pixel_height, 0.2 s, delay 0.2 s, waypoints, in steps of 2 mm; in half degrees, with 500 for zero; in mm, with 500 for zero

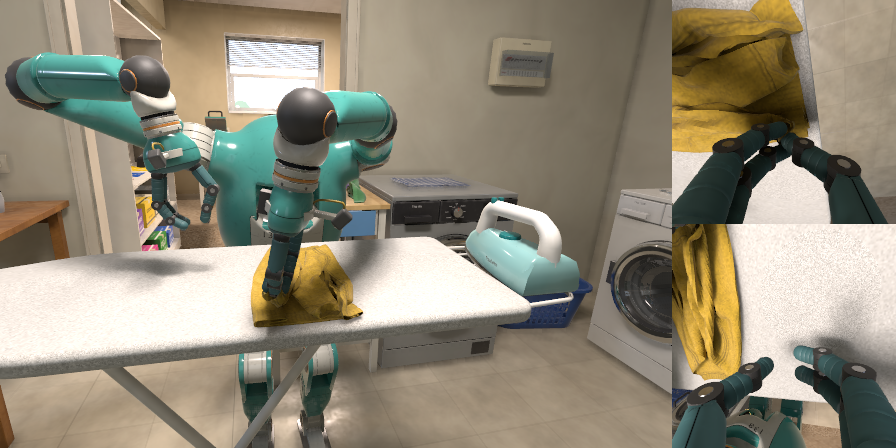R -250 180 647, 23 97 4, -96 23 -16, 20, tips 0 -19 145, 12 18 146, -12 18 146. L -80 233 493, -19 98 6, -6 5 -100, 0, tips 0 6 145, 12 -5 148, -12 2 146. Camera 1165, 1 28 96, 100 -2 0

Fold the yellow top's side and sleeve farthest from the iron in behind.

R192217493500500500501t500499500i500500500m500501500 L275286464500500500501t500473483i500523487m500519488
